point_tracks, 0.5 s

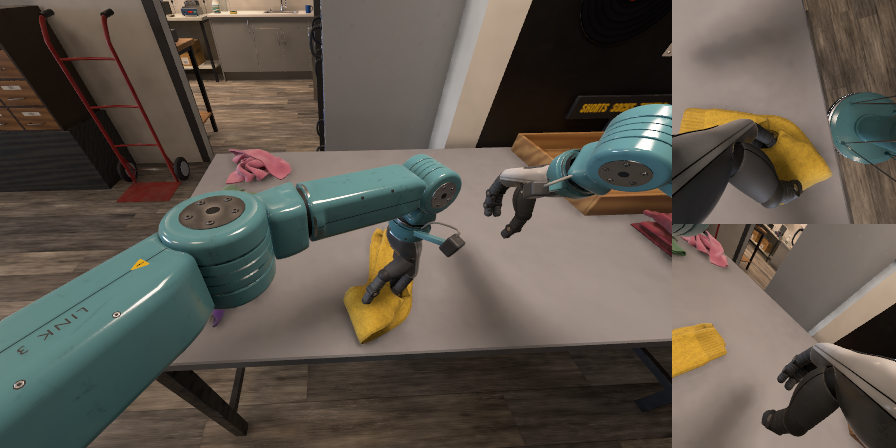R 304 -7 488, 0 73 68, -1 -68 73, 42, tips 15 18 124, 21 76 125, 4 75 126. L 68 134 468, -64 76 9, -51 -33 -80, 26, tips 15 -26 124, 21 -67 125, 4 -67 125. Base. Head 0 43. Camera 1280, 0 -73 -68
0: (531.5, 161.7, 0.406)
1: (506.9, 231.1, 0.465)
2: (491.0, 208.5, 0.511)
3: (0.015, 0.018, 0.124)
4: (0.021, 0.076, 0.125)
5: (0.004, 0.075, 0.126)
10: (418.0, 247.3, 0.458)
11: (367.7, 296.5, 0.450)
12: (377.8, 299.2, 0.487)
13: (0.015, -0.026, 0.124)
14: (0.021, -0.067, 0.125)
15: (0.004, -0.067, 0.125)
base: (0.000, 0.000, 0.000)
head: (0.000, 0.749)

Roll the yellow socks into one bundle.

0: (531.6, 161.5, 0.406)
1: (506.9, 230.9, 0.465)
2: (491.1, 208.5, 0.511)
10: (427.9, 226.2, 0.429)
11: (380.6, 282.3, 0.446)
12: (393.8, 281.3, 0.480)
13: (0.015, -0.027, 0.124)
14: (0.021, -0.068, 0.125)
15: (0.004, -0.068, 0.125)
